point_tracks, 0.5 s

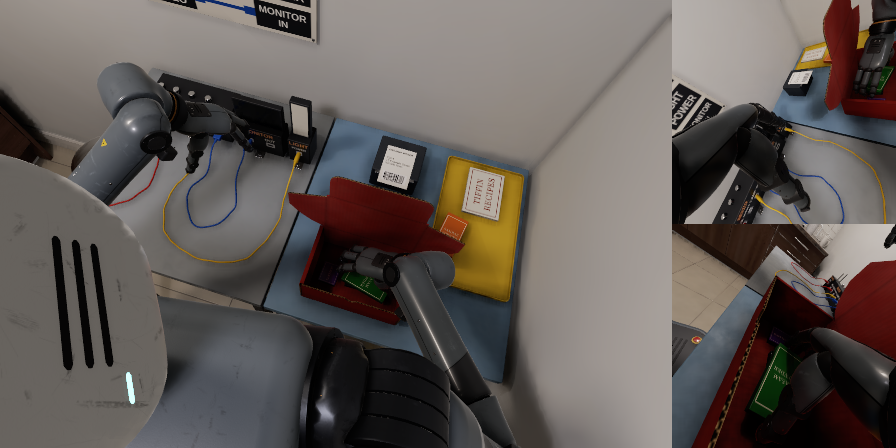R 71 130 958, -4 42 91, -85 -49 19, 96, tips 17 -21 117, 30 114 119, 6 114 120, -18 111 119. L -227 -134 800, -11 46 88, -81 47 -35, 96, tips 17 13 122, 29 -106 123, 6 -107 125, -18 -107 121. Base. Camera 950, 4 -42 -91
0: (371.8, 261.7, 0.849)
1: (387.5, 292.1, 0.947)
2: (344.4, 266.2, 0.969)
3: (0.017, -0.021, 0.117)
4: (0.030, 0.114, 0.119)
5: (0.006, 0.114, 0.120)
6: (-0.018, 0.111, 0.119)
10: (208.5, 110.4, 0.694)
11: (190.3, 166.3, 0.780)
12: (244.7, 141.9, 0.820)
13: (0.017, 0.013, 0.122)
14: (0.029, -0.106, 0.123)
15: (0.006, -0.107, 0.125)
16: (-0.018, -0.107, 0.121)
base: (0.000, 0.000, 0.000)

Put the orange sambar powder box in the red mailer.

0: (375.0, 252.7, 0.800)
1: (391.2, 285.7, 0.897)
2: (345.8, 258.6, 0.920)
3: (0.016, -0.021, 0.117)
5: (0.006, 0.115, 0.120)
6: (-0.019, 0.115, 0.117)
10: (208.5, 110.5, 0.694)
11: (190.3, 166.3, 0.780)
12: (244.7, 142.0, 0.820)
